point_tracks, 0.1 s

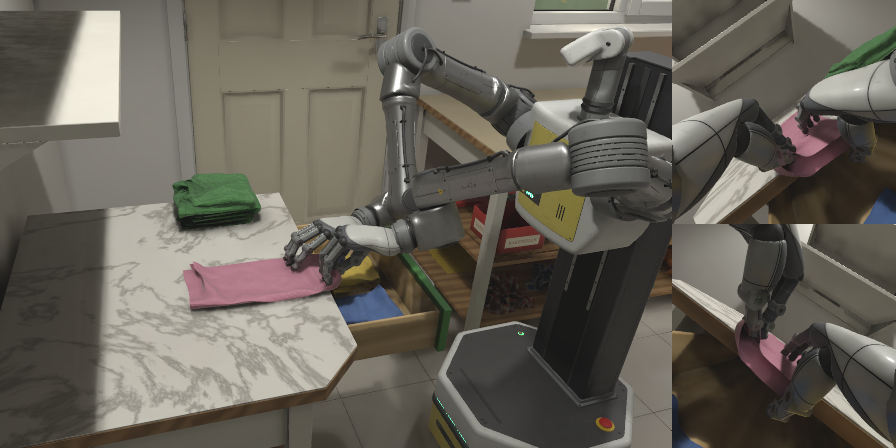R -55 96 1205, -58 81 3, -60 -40 -70, 77, tips 11 5 134, 25 97 136, 6 99 135, -11 97 131. L -14 93 1133, -58 73 36, 81 47 35, 0, tips 17 -43 135, 25 -52 135, 8 -53 136, -11 -51 131. Base. Camera 1457, 5 -87 -49
0: (342.3, 222.1, 1.201)
1: (322.9, 277.4, 1.239)
2: (293.2, 261.3, 1.171)
3: (0.011, 0.005, 0.134)
4: (0.025, 0.097, 0.136)
5: (0.006, 0.099, 0.135)
6: (-0.011, 0.097, 0.131)
10: (365.2, 225.6, 1.091)
11: (332.0, 273.1, 1.137)
12: (323.7, 268.5, 1.130)
13: (0.017, -0.043, 0.135)
14: (0.025, -0.052, 0.135)
15: (0.008, -0.053, 0.136)
16: (-0.011, -0.051, 0.131)
base: (0.000, 0.000, 0.000)

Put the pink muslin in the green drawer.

0: (344.4, 221.1, 1.206)
1: (321.6, 275.4, 1.239)
2: (294.6, 258.0, 1.174)
3: (0.011, 0.007, 0.134)
4: (0.025, 0.095, 0.136)
5: (0.006, 0.095, 0.135)
6: (-0.012, 0.094, 0.131)
10: (365.1, 225.7, 1.091)
11: (332.1, 273.2, 1.137)
12: (323.6, 268.5, 1.130)
13: (0.019, -0.062, 0.127)
14: (0.022, -0.041, 0.131)
15: (0.006, -0.046, 0.132)
16: (-0.011, -0.051, 0.132)
